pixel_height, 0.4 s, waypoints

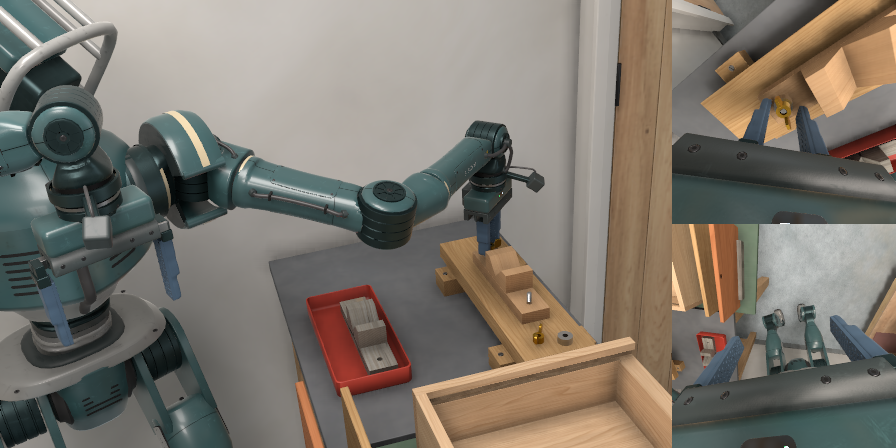R -279 455 709, 0 100 0, -82 0 -57, 110. L 202 769 1305, 0 100 1, -54 1 -84, 33. Base. Camera 882, -5 47 88, 99 11 0

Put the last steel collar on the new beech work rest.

L490227151500492500504 B500500500
